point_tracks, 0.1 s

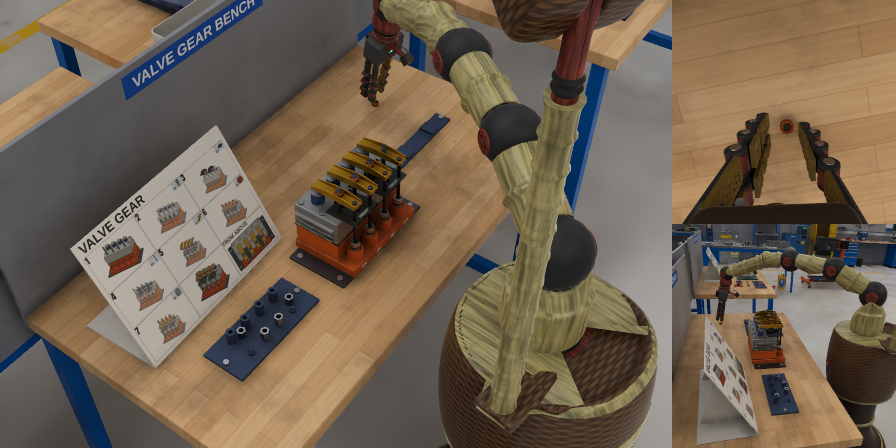R 100 -348 2263, -10 59 80, 71 -52 47, 33. Base. Camera 1451, -2 -69 -72
0: (380.7, 53.2, 2.167)
1: (366.9, 92.5, 2.251)
2: (381.0, 83.3, 2.276)
base: (0.000, 0.000, 0.000)

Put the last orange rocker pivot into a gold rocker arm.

0: (380.6, 54.2, 2.172)
1: (366.8, 93.3, 2.255)
2: (380.8, 84.1, 2.280)
